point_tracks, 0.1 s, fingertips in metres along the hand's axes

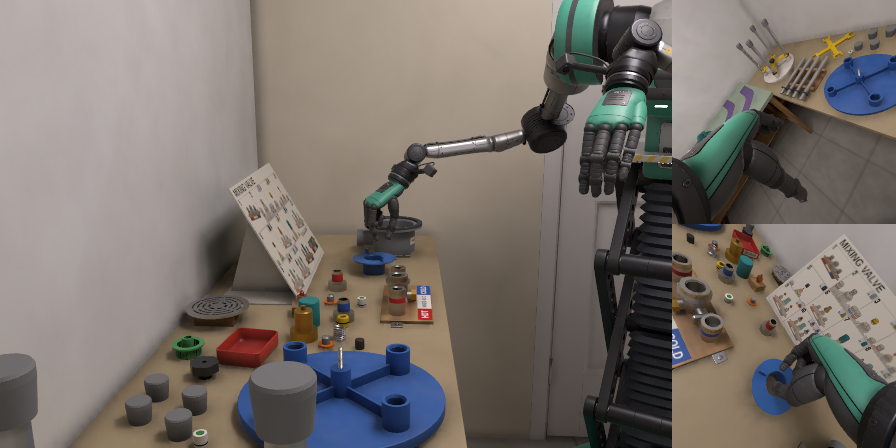R 116 29 1639, 2 97 22, -91 11 -41, 9, tips 15 30 124, 15 64 126, 7 43 74, -10 41 66, -21 39 60. L 389 -65 959, 2 97 23, 58 -20 79, 96, tips 15 12 123, 21 -106 124, 4 -106 125, -13 -107 122, -28 -104 102. Base. Camera 508, -2 -97 -23
0: (380.8, 187.4, 1.612)
1: (386.1, 233.6, 1.645)
2: (376.0, 235.0, 1.633)
3 thumb: (0.015, 0.030, 0.124)
4 index: (0.015, 0.064, 0.126)
5 middle: (0.007, 0.043, 0.074)
6 ring: (-0.010, 0.041, 0.066)
7 little: (-0.021, 0.039, 0.060)
10: (604.3, 96.7, 0.931)
11: (608.1, 173.9, 1.004)
12: (587.6, 185.3, 0.913)
13 thumb: (0.015, 0.012, 0.123)
14 index: (0.021, -0.106, 0.124)
15 middle: (0.004, -0.106, 0.125)
16 ring: (-0.013, -0.107, 0.122)
17 little: (-0.028, -0.104, 0.102)
base: (0.000, 0.000, 0.000)

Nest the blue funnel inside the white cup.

0: (379.8, 192.4, 1.598)
1: (385.2, 238.9, 1.630)
2: (375.0, 240.3, 1.619)
4 index: (0.015, 0.064, 0.125)
5 middle: (0.006, 0.044, 0.074)
6 ring: (-0.010, 0.041, 0.065)
10: (604.2, 96.6, 0.932)
11: (608.1, 173.9, 1.005)
12: (587.5, 185.2, 0.913)
